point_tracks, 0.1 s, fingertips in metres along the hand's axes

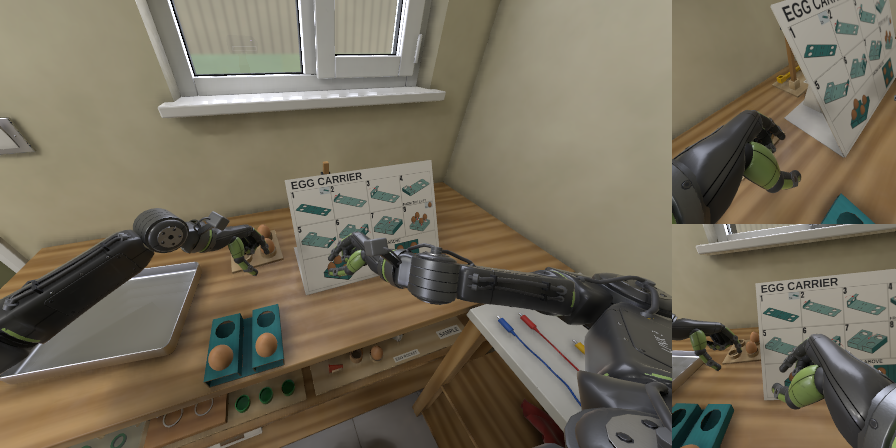R -6 87 502, -71 48 52, -2 -75 67, 9, tips 15 29 124, 15 64 125, 6 43 74, -10 41 66, -21 39 60. L -191 90 572, 42 75 50, -17 61 -77, 36, tips 15 -12 124, 15 -82 126, 6 -44 74, -9 -41 66, -21 -39 60. Base. Camera 518, 0 -79 -61
0: (375.9, 238.6, 0.440)
1: (332.3, 268.6, 0.493)
2: (332.2, 257.1, 0.512)
3 thumb: (0.015, 0.029, 0.124)
4 index: (0.015, 0.064, 0.125)
5 middle: (0.006, 0.043, 0.074)
6 ring: (-0.010, 0.041, 0.066)
7 little: (-0.021, 0.039, 0.060)
10: (227.2, 222.9, 0.512)
11: (253.7, 267.5, 0.551)
12: (263.3, 251.1, 0.594)
13 thumb: (0.015, -0.012, 0.124)
14 index: (0.015, -0.082, 0.126)
15 middle: (0.006, -0.044, 0.074)
16 ring: (-0.009, -0.041, 0.066)
17 little: (-0.021, -0.039, 0.060)
base: (0.000, 0.000, 0.000)

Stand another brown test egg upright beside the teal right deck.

0: (375.9, 238.5, 0.441)
1: (332.3, 268.6, 0.493)
2: (332.1, 257.0, 0.512)
3 thumb: (0.014, 0.029, 0.125)
5 middle: (0.006, 0.043, 0.075)
6 ring: (-0.010, 0.041, 0.067)
10: (228.7, 210.9, 0.550)
11: (255.3, 252.1, 0.593)
12: (262.1, 237.7, 0.636)
14 index: (0.016, -0.082, 0.126)
17 little: (-0.021, -0.040, 0.059)
